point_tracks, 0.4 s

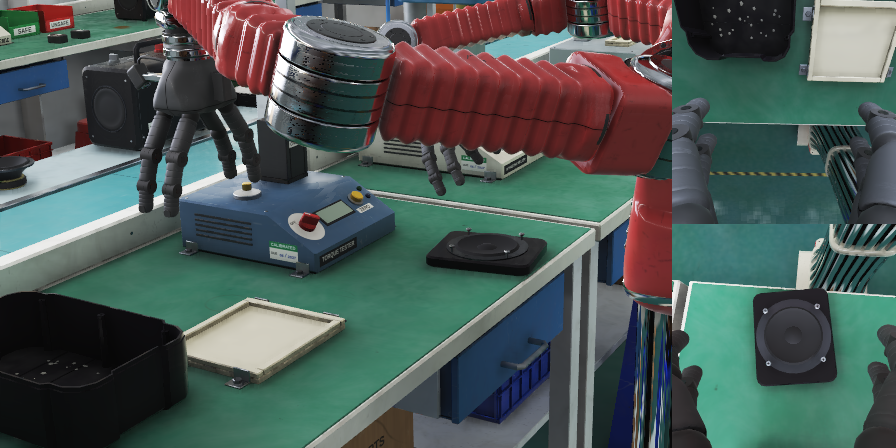R 216 -85 1802, 52 85 5, -45 32 -83, 126, tips 18 -88 138, 18 87 139, -18 87 139, -18 -87 139. L -153 -44 1282, 4 95 31, 55 -28 79, 126, tips 18 74 147, 18 -74 147, -18 -74 147, -18 74 147. Camera 624, -4 -95 -31
0: (431.0, 106.1, 1.795)
1: (484.7, 157.6, 1.863)
2: (453.2, 183.5, 1.741)
3: (0.018, -0.088, 0.138)
4: (0.018, 0.087, 0.139)
5: (-0.018, 0.087, 0.139)
6: (-0.018, -0.087, 0.139)
10: (192.3, 81.1, 1.245)
11: (240.4, 169.1, 1.339)
12: (158.1, 201.8, 1.225)
13: (0.018, 0.074, 0.147)
14: (0.018, -0.074, 0.147)
15: (-0.018, -0.074, 0.147)
16: (-0.018, 0.074, 0.147)

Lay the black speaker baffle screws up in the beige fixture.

0: (437.3, 148.4, 1.801)
1: (501.9, 189.7, 1.856)
2: (475.2, 216.3, 1.731)
4: (0.018, 0.088, 0.138)
5: (-0.018, 0.088, 0.138)
6: (-0.018, -0.088, 0.138)
10: (193.4, 81.0, 1.246)
11: (241.2, 169.2, 1.341)
12: (158.9, 201.5, 1.226)
